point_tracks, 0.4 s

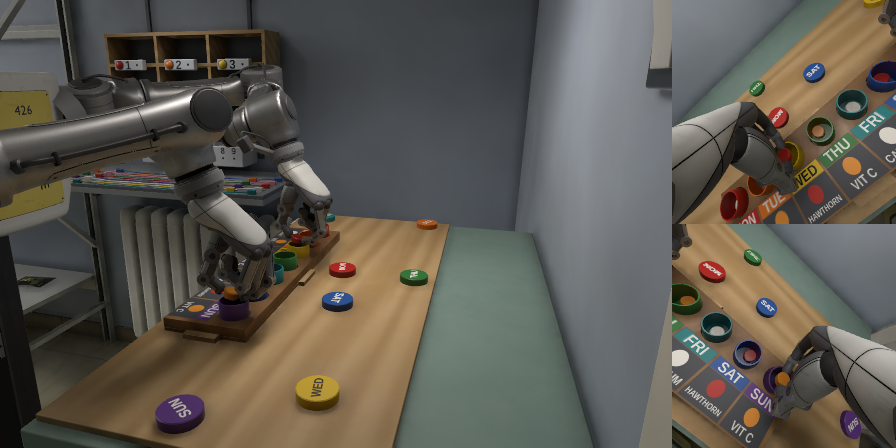R -147 98 692, -26 92 31, 95 29 -7, 9, tips 17 33 123, 18 69 124, 7 47 74, -11 45 65. L -74 29 930, -24 90 37, -89 -36 29, 9, tips 17 -33 122, 18 -70 124, 7 -48 75, -11 -45 66. Base. Camera 1208, 0 -96 -28
0: (246.6, 214.3, 0.655)
1: (219.7, 290.6, 0.693)
2: (239.0, 296.8, 0.691)
3: (0.017, 0.033, 0.123)
4: (0.018, 0.069, 0.124)
5: (0.007, 0.047, 0.074)
6: (-0.011, 0.045, 0.065)
10: (309.7, 178.7, 0.886)
11: (288.7, 235.5, 0.934)
12: (302.2, 241.2, 0.926)
13: (0.017, -0.033, 0.122)
14: (0.018, -0.070, 0.124)
15: (0.007, -0.048, 0.075)
16: (-0.011, -0.045, 0.066)
base: (0.000, 0.000, 0.000)

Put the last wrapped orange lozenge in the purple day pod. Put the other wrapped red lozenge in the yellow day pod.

0: (246.9, 215.2, 0.655)
1: (218.1, 290.8, 0.693)
2: (240.9, 298.2, 0.690)
3: (0.016, 0.030, 0.122)
4: (0.017, 0.074, 0.124)
10: (309.9, 178.9, 0.886)
11: (287.7, 235.2, 0.935)
12: (303.5, 241.9, 0.925)
13: (0.017, -0.030, 0.122)
14: (0.018, -0.074, 0.124)
16: (-0.011, -0.045, 0.067)
